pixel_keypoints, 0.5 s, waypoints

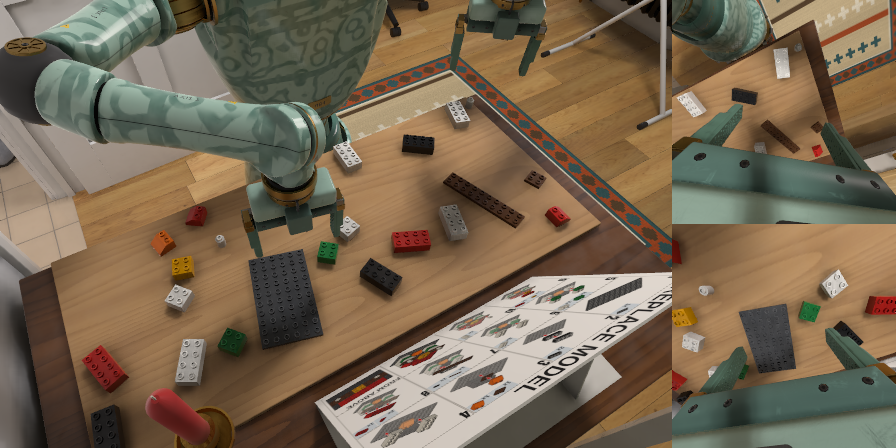R -59 21 684, 0 56 83, 95 -25 18, 110. L 270 -282 799, 1 57 82, 99 11 -9, 110. Base. Camera 1470, 0 -57 -82

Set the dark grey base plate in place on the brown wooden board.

R434525532402600530484573523 L671163500 B500500500
